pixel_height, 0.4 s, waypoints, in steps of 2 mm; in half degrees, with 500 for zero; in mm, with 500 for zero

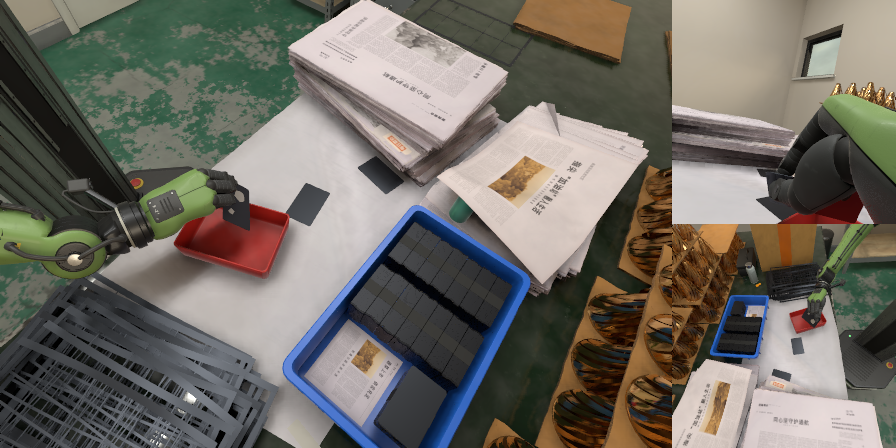R -139 477 348, 46 65 60, 75 -65 13, 0, tips 16 42 124, 17 52 124, 6 45 63, -10 43 56. Camera 1312, 6 86 51, 100 -7 0

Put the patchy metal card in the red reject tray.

R226198419503497508500t501506498i501494498m500500501r500500500
